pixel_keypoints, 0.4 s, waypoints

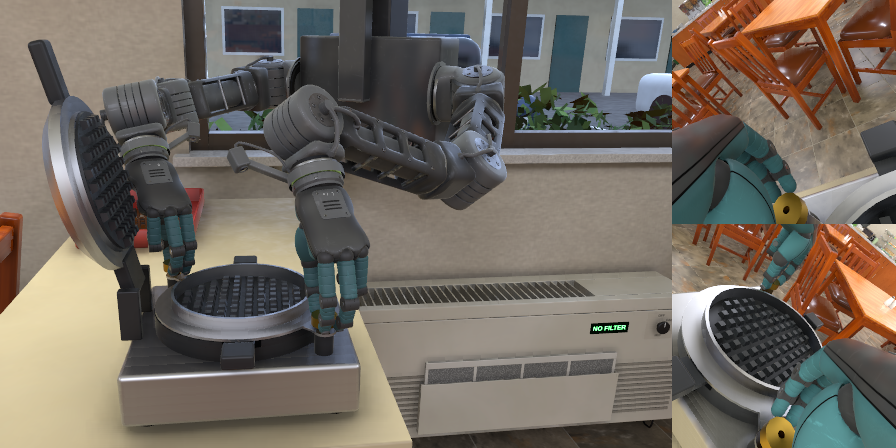R -220 50 822, -2 96 28, 50 26 -83, 30, tips 15 24 124, 24 69 125, 7 69 125, -10 41 66. L -14 99 674, -1 96 29, -40 -28 88, 30, tips 15 -24 124, 23 -69 125, 6 -69 125, -10 -40 66. Base. Camera 1261, 2 -96 -29

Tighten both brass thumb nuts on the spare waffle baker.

R334424500335546496342560504t500503500i500496500m500496500r500500500 L488476501480619495494641507t500495500i500504500m500505500r500500500 B500500500
